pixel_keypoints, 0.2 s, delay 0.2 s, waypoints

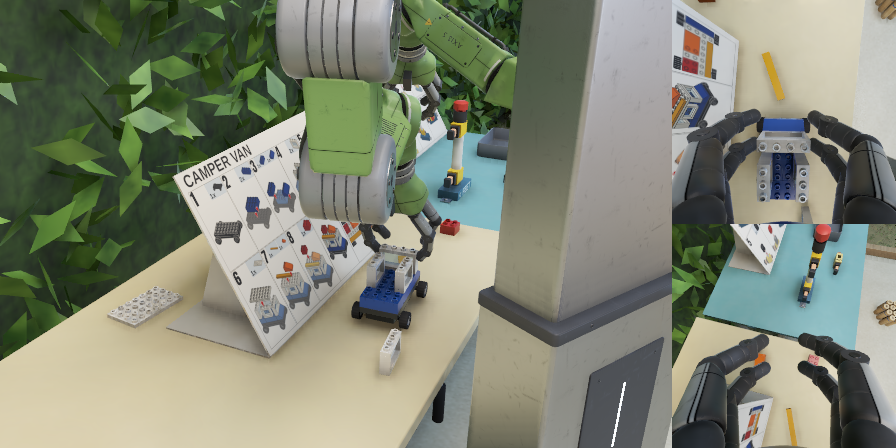R 145 -228 1436, 10 52 85, 98 8 -16, 32, tips 18 -24 147, 18 24 147, -18 24 147, -18 -24 146. L 111 31 1243, 12 73 67, 93 16 -34, 51, tips 18 34 146, 18 -34 146, -18 -37 146, -18 36 147. Base. Camera 629, 0 -92 -40

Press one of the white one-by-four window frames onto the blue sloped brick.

R572258500560322500586325500t500500500i500500500m500500499r500500501 L559448501586536500542523502t500500500i500500500m500540487r500460487 B500500500
